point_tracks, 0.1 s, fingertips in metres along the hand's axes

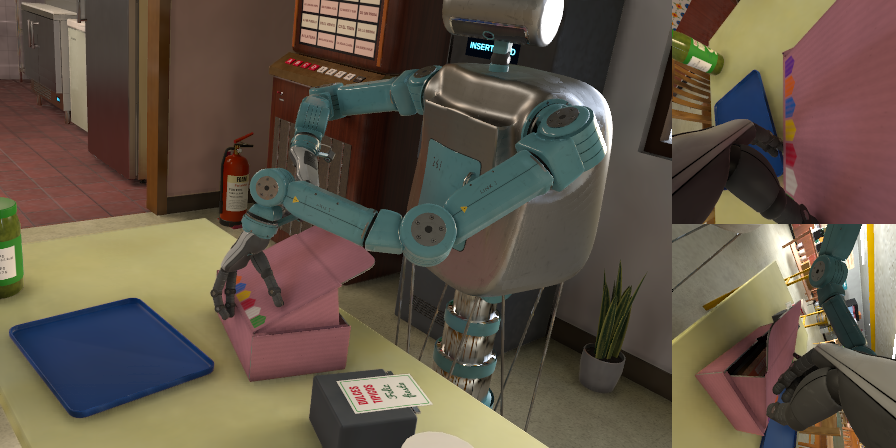R -104 -25 1408, -52 85 11, 37 34 -86, 12, tips 15 33 124, 21 60 126, 4 60 125. L -152 148 1201, 23 97 -5, 89 -24 -38, 92, tips 15 7 124, 21 -100 126, 4 -101 126. Base. Camera 667, 10 -94 -34
0: (315.4, 163.0, 1.395)
1: (283.9, 208.7, 1.422)
2: (288.5, 213.6, 1.394)
3 thumb: (0.015, 0.033, 0.124)
4 index: (0.021, 0.060, 0.126)
5 middle: (0.004, 0.060, 0.125)
10: (236.6, 240.3, 1.207)
11: (278.0, 298.6, 1.179)
12: (225.8, 310.2, 1.222)
13 thumb: (0.015, 0.007, 0.124)
14 index: (0.021, -0.100, 0.126)
15 middle: (0.004, -0.101, 0.126)
base: (0.000, 0.000, 0.000)

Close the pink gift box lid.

0: (321.6, 160.8, 1.356)
1: (296.5, 210.9, 1.392)
2: (301.6, 216.1, 1.364)
4 index: (0.022, 0.060, 0.126)
5 middle: (0.004, 0.059, 0.125)
10: (236.7, 240.5, 1.207)
11: (278.1, 298.8, 1.179)
12: (225.7, 310.4, 1.222)
14 index: (0.021, -0.101, 0.126)
